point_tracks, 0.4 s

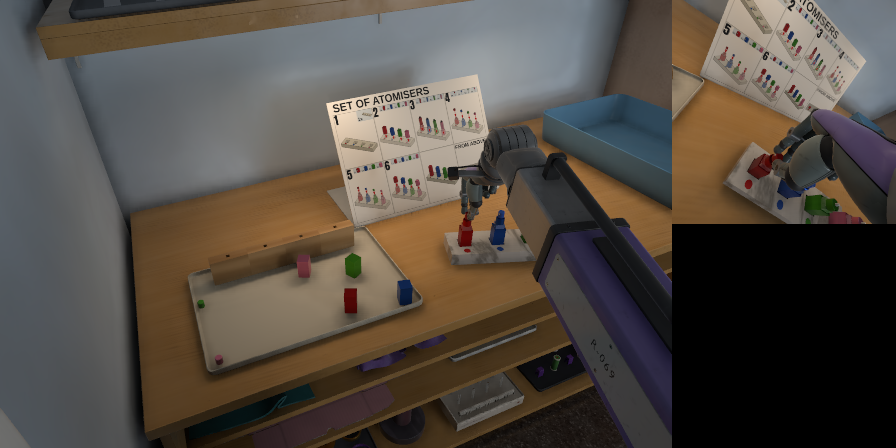R 279 -26 983, 5 82 57, -2 -57 82, 2, tips 15 38 121, 24 58 122, 6 52 122, -8 29 65, -17 31 57. Base. Camera 1466, -5 -82 -57
0: (476.0, 159.1, 0.915)
1: (470.2, 213.6, 0.974)
2: (467.6, 207.8, 0.992)
3: (0.015, 0.038, 0.121)
4: (0.024, 0.058, 0.122)
5: (0.006, 0.052, 0.122)
6: (-0.008, 0.029, 0.065)
7: (-0.017, 0.031, 0.057)
base: (0.000, 0.000, 0.000)

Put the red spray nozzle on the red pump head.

0: (475.7, 160.8, 0.916)
1: (469.8, 214.8, 0.977)
2: (467.4, 209.5, 0.993)
3: (0.017, 0.052, 0.116)
4: (0.022, 0.048, 0.119)
5: (0.006, 0.049, 0.121)
6: (-0.008, 0.029, 0.063)
7: (-0.016, 0.031, 0.057)
